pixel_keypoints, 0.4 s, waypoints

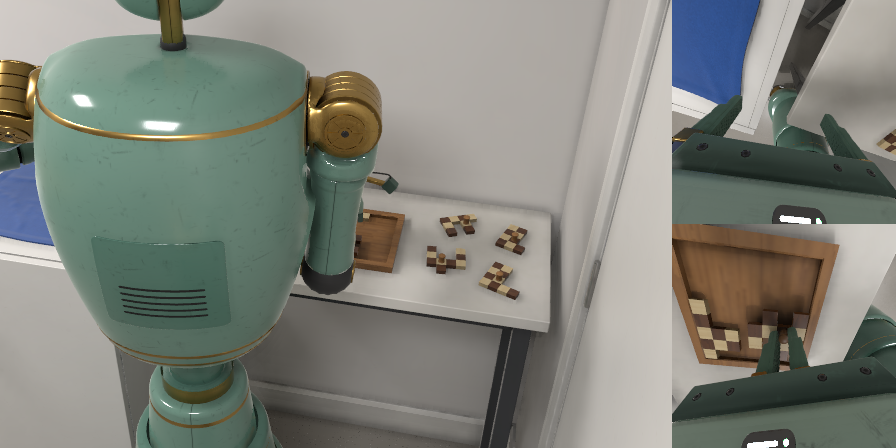R 19 24 1791, -3 80 59, 14 59 -79, 13. L -413 -24 1785, -3 81 59, 100 4 -1, 110. Base. Camera 1119, 3 -81 -59

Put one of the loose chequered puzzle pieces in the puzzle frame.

R511447500508514497510523503
